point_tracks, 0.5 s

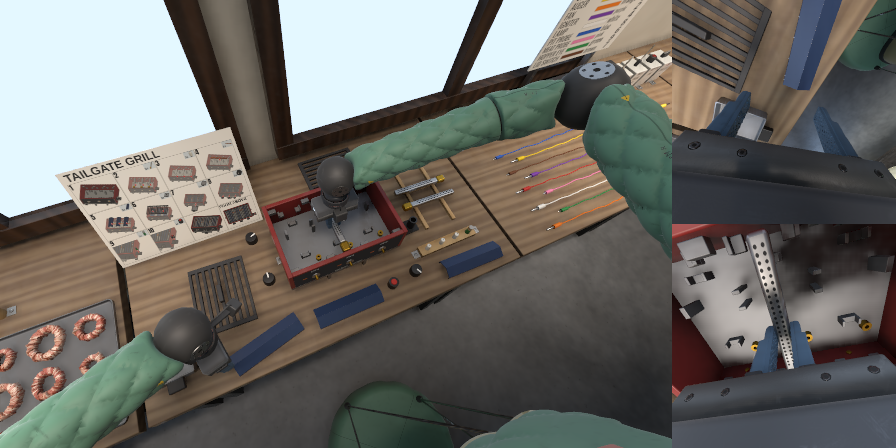R -7 -5 886, -4 48 88, 91 -34 22, 17. L -263 281 715, -4 46 88, 60 72 -35, 80. Base. Camera 905, 4 -47 -88
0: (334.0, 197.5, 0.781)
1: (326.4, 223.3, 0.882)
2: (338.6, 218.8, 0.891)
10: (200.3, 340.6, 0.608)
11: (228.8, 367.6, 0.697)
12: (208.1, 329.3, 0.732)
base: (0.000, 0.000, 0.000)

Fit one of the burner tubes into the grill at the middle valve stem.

0: (333.6, 207.3, 0.824)
1: (329.0, 229.7, 0.927)
2: (335.3, 227.4, 0.932)
10: (200.7, 340.5, 0.608)
11: (229.1, 367.5, 0.697)
12: (208.3, 329.2, 0.732)
base: (0.000, 0.000, -0.001)
